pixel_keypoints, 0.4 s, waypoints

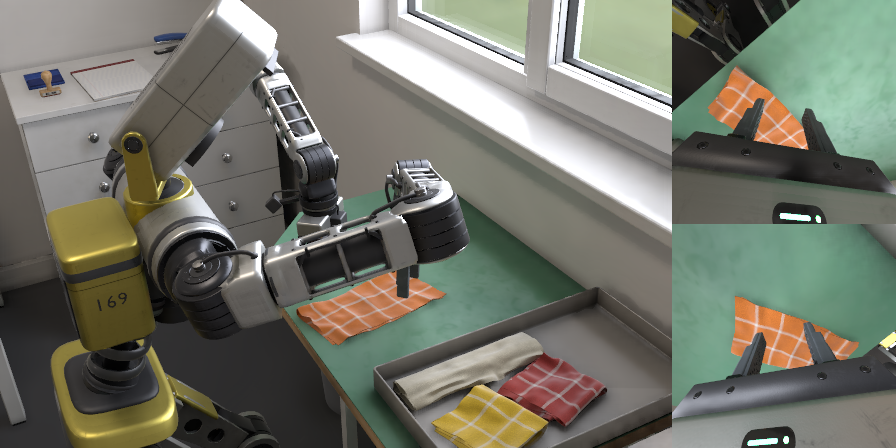R 129 102 1419, 1 85 52, -36 49 -79, 54. L -18 78 1474, 9 87 48, 36 -48 80, 54. Base. Camera 875, -5 -86 -50

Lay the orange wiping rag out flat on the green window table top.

R561521495571590494544617504 L503485511524558503496583513
